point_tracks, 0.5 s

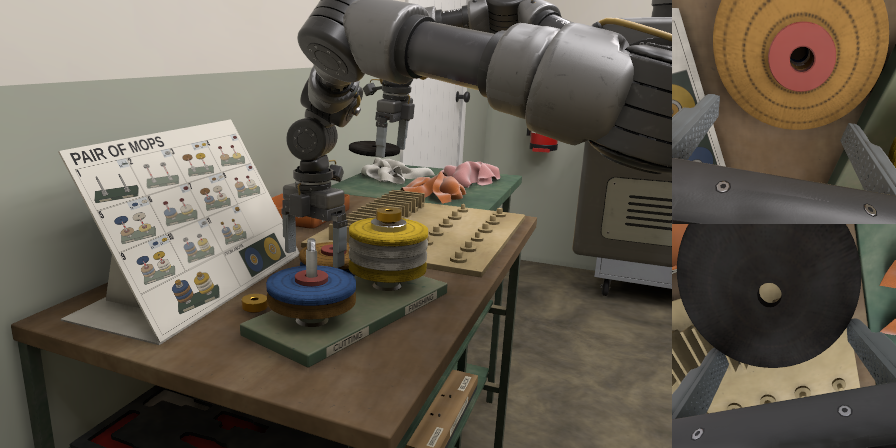R 136 -186 1488, -6 94 34, 51 -27 82, 107. L -40 52 1095, 0 96 28, 75 18 -64, 110. Camera 405, 0 -96 -28
0: (394.7, 98.1, 1.447)
1: (378.6, 151.7, 1.436)
2: (400.8, 143.3, 1.540)
10: (312.1, 186.8, 1.062)
11: (339.8, 259.6, 1.053)
12: (287.8, 244.2, 1.137)

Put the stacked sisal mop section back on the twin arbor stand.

0: (394.7, 98.0, 1.447)
1: (379.5, 151.2, 1.440)
2: (400.1, 143.5, 1.536)
10: (315.7, 192.0, 1.071)
11: (343.2, 264.3, 1.063)
12: (291.4, 248.6, 1.146)
